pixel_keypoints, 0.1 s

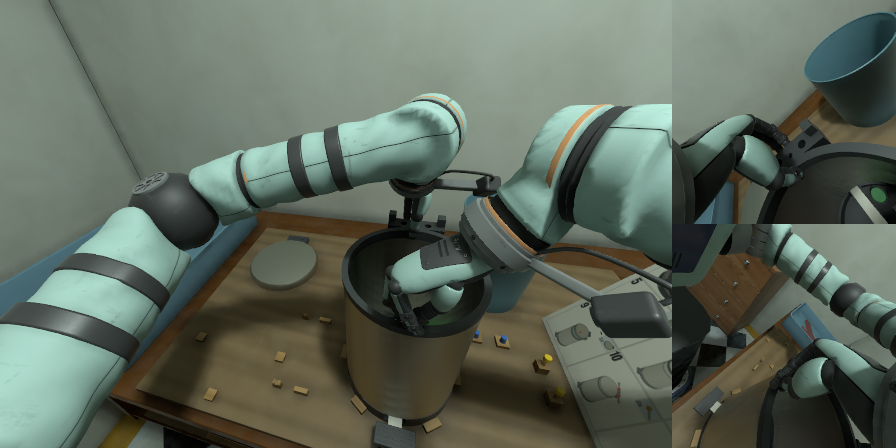R 84 108 280, 5 82 56, -97 -8 21, 0, tips 11 46 100, 17 35 103, 3 43 106. L 130 4 447, 5 83 56, -20 56 -81, 27, tips 14 -20 104, 19 -59 105, 4 -60 106. Base. Camera 1332, -5 -82 -56

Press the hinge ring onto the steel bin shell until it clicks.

R593516500586652500567648500t505513493i499490495m502489494 L582401501573511515573495488t501475491i497518494m499511497 B500500500
